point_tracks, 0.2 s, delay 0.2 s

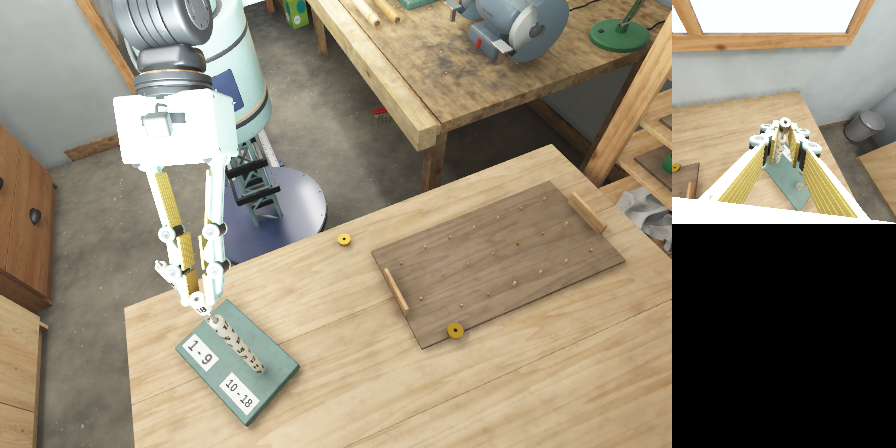R -178 80 550, 7 98 17, -99 5 10, 19. Camera 805, -12 -57 -81
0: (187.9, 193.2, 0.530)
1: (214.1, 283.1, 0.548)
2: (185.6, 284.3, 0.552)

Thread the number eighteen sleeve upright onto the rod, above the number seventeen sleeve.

0: (190.9, 198.1, 0.538)
1: (209.7, 286.8, 0.557)
2: (195.4, 287.4, 0.559)
